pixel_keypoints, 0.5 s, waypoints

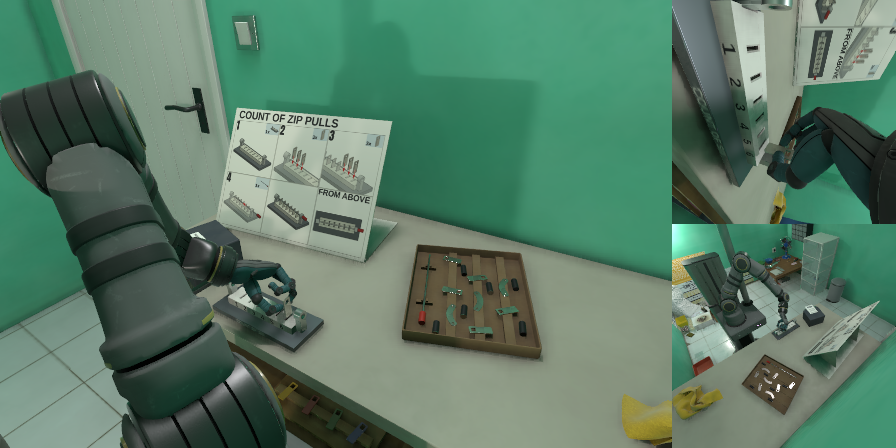R -79 139 708, 65 75 -6, 57 -44 69, 5, tips 15 26 91, 15 49 92, 6 38 55. Base. Camera 507, -5 -87 -48

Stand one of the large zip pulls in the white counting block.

R408551509450637513457626508t501505498i501495497m500500500
